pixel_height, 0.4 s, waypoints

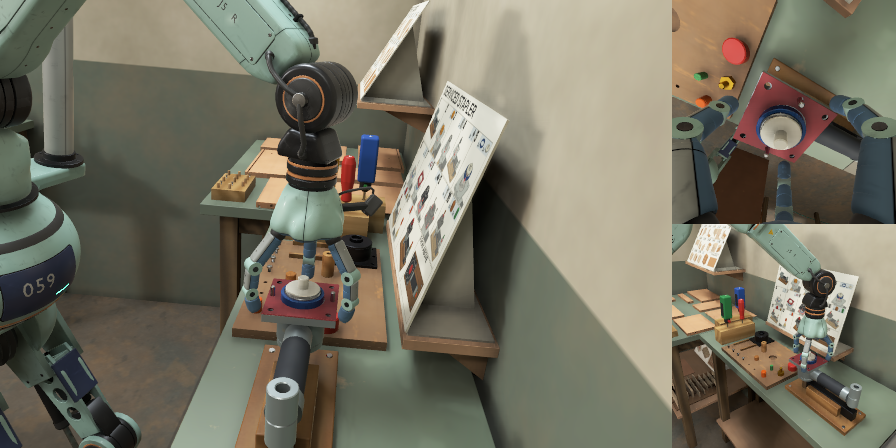R -17 329 582, -1 100 1, -6 1 -100, 113, tips 0 -64 147, 56 32 147, -55 32 147. Base. Camera 466, 3 37 93, 100 -8 0

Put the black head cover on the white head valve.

R304267172500499500501t500501500i500500500m500500500 B500500500
